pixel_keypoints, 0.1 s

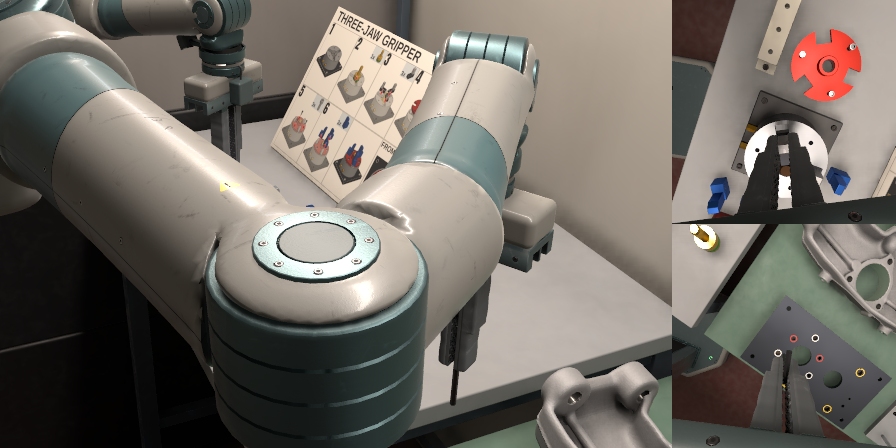R 111 116 830, -2 88 48, 80 30 -51, 4. L -171 -86 1448, -1 88 48, 57 -39 72, 11. Base. Camera 735, 1 -88 -48

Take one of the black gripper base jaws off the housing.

R632517500611682498630694501 L398288505405392501397398507 B500500500
